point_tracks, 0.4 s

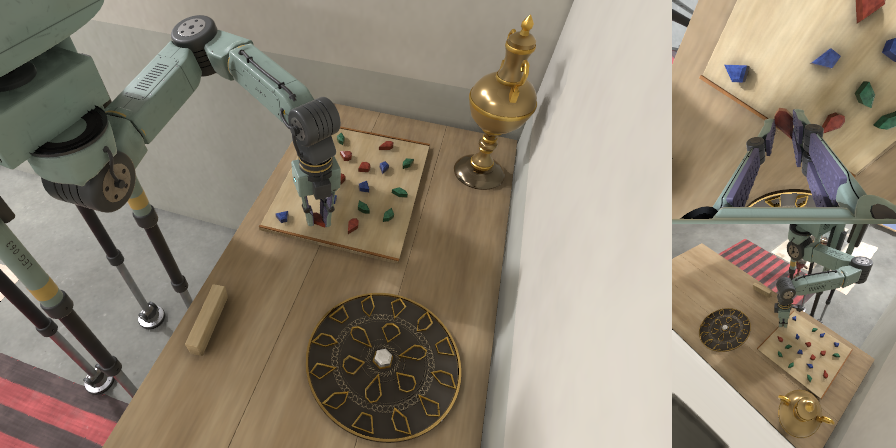R -39 -17 971, -1 65 76, 95 -24 21, 21. Base. Camera 794, 0 -65 -76
0: (315.2, 173.9, 0.879)
1: (307.3, 217.2, 0.966)
2: (325.8, 212.7, 0.975)
base: (0.000, 0.000, 0.000)

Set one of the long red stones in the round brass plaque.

0: (328.5, 200.7, 0.816)
1: (325.2, 244.8, 0.903)
2: (332.1, 239.0, 0.913)
